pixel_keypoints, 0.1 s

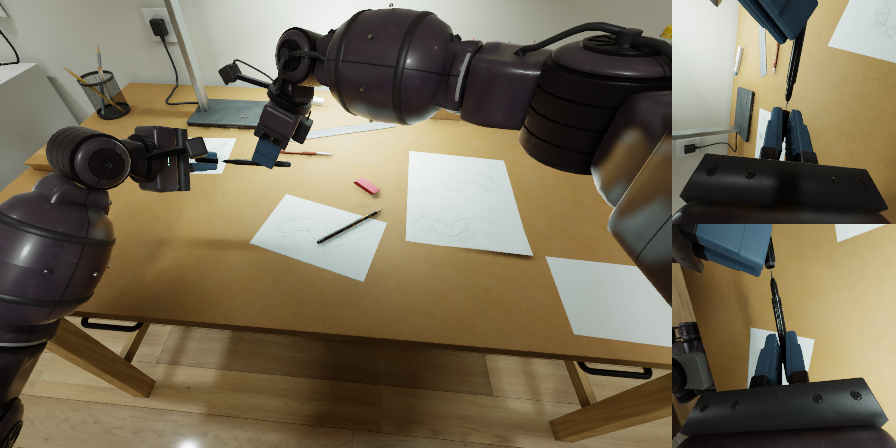R -122 -119 550, -46 68 57, 8 -61 79, 9. L -230 -111 551, 47 -16 87, -4 98 20, 8. Camera 446, 0 -67 -75

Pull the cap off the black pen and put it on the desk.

R463304499434402506436394492 L290401501361412500360395503
